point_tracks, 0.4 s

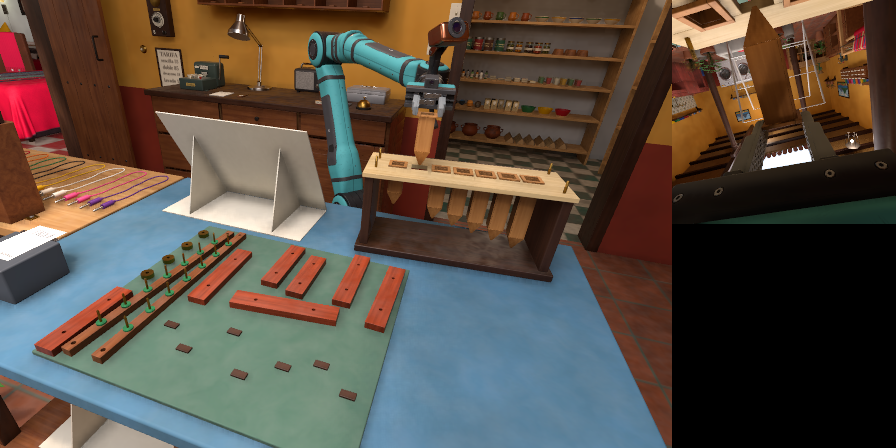R 198 -245 787, -23 58 -78, 97 14 -18, 41. Base. Camera 1248, 4 -88 -47
0: (428.9, 92.0, 0.881)
1: (412.8, 107.8, 0.793)
2: (441.7, 110.2, 0.782)
base: (0.000, 0.000, 0.000)

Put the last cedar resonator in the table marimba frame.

0: (425.8, 111.8, 0.901)
1: (411.0, 129.5, 0.813)
2: (436.6, 131.8, 0.803)
